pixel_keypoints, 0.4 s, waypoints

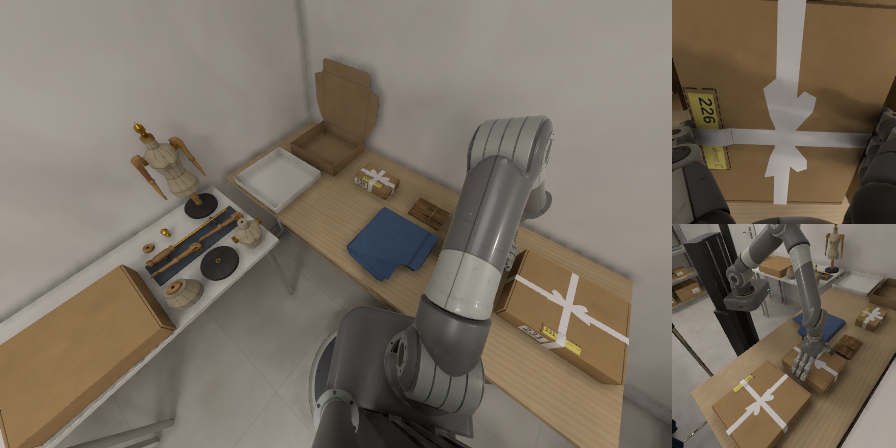R 563 90 885, 1 56 83, 77 53 -36, 152, tips 0 -114 160, 30 114 163, 0 114 163, -30 114 163. Base. Camera 836, 0 -55 -83

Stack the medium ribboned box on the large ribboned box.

R667496447t500513508i500493504m500491506r500493504 B500500500
